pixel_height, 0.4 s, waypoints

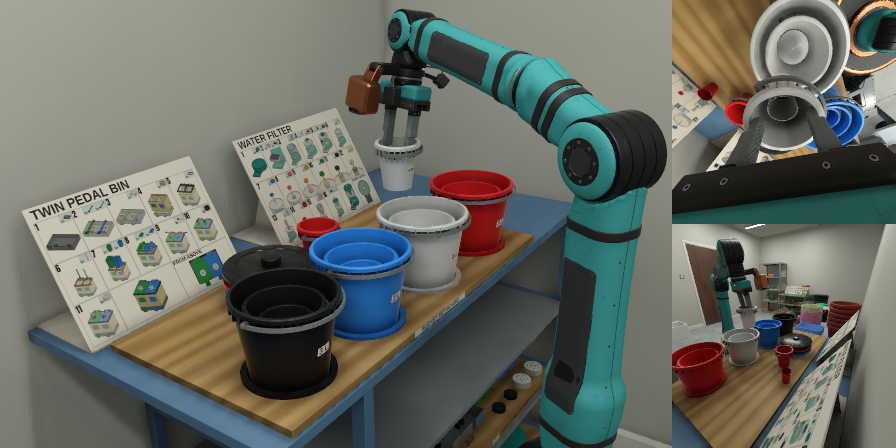R 113 403 1452, -15 98 -10, 60 1 -80, 55. Camera 722, -2 37 93, 100 4 0

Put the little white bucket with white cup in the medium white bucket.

R421147310500504500504
